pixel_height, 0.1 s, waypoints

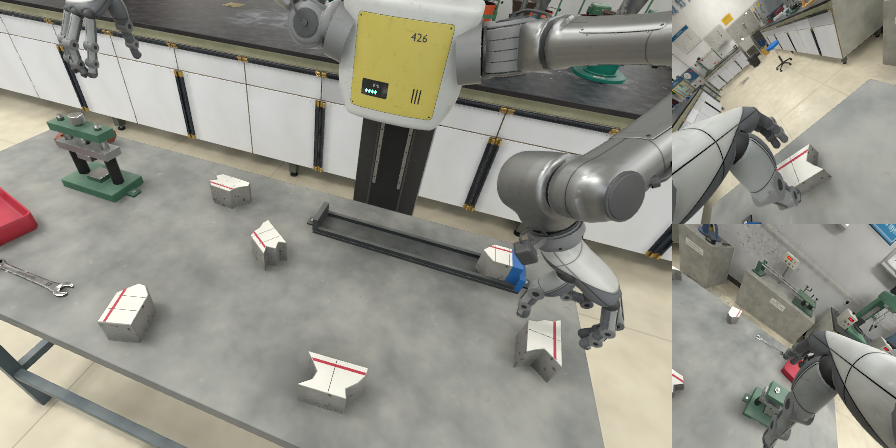R -410 237 723, 0 100 0, -35 0 -94, 104, tips 9 -10 133, 25 112 135, 7 113 135, -11 113 131. L 358 435 303, 0 100 0, -90 0 43, 70, tips 12 -8 134, 25 -94 135, 7 -94 135, -11 -43 71. Base. Camera 520, 5 65 76, 100 -7 0

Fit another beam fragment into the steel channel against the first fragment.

R114059284500500500500 L548330067500500500492t501495500i500505500m500505500r500500500 B500500500
